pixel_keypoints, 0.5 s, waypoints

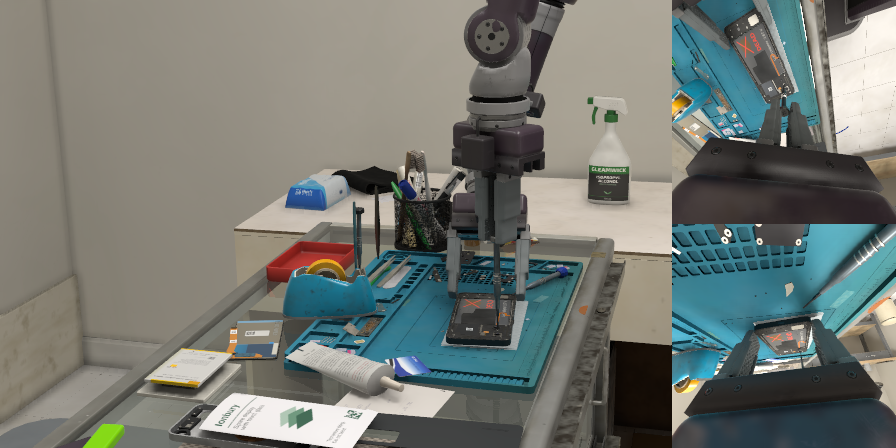R 192 82 1429, -9 93 -36, 98 2 -19, 74. L 185 7 1281, 4 96 26, 69 17 -71, 14. Base. Camera 486, -3 -96 -26

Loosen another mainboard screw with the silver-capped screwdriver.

R652465500614592500683596500 L659354500667507512651509489 B500500500
